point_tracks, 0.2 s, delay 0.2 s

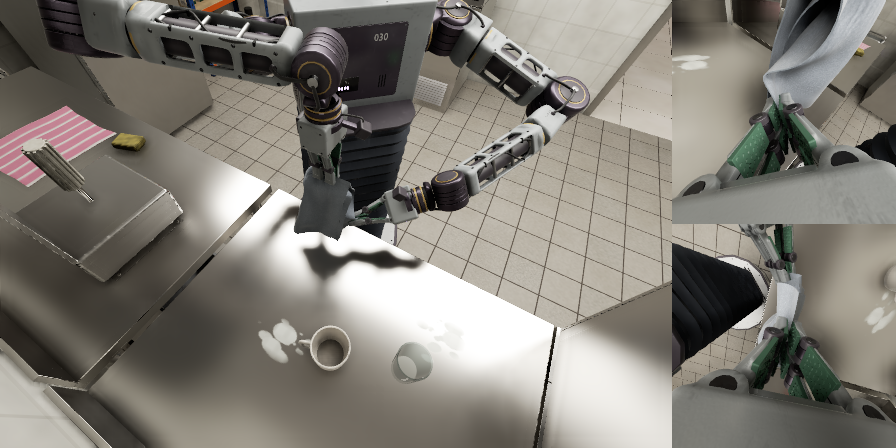R -21 -109 630, 1 54 84, -49 74 -46, 4. L 50 -11 751, -92 28 28, -27 -96 9, 2. Camera 705, 2 -57 -82
0: (322.6, 125.0, 0.529)
1: (327.8, 167.6, 0.636)
2: (322.1, 174.9, 0.625)
10: (401.7, 204.2, 0.717)
11: (353.7, 214.3, 0.752)
12: (356.1, 222.7, 0.750)

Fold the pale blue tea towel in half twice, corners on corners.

0: (311.2, 148.3, 0.529)
1: (318.0, 187.6, 0.635)
2: (313.0, 194.1, 0.625)
10: (388.6, 205.5, 0.708)
11: (345.8, 225.1, 0.757)
12: (349.7, 232.0, 0.756)
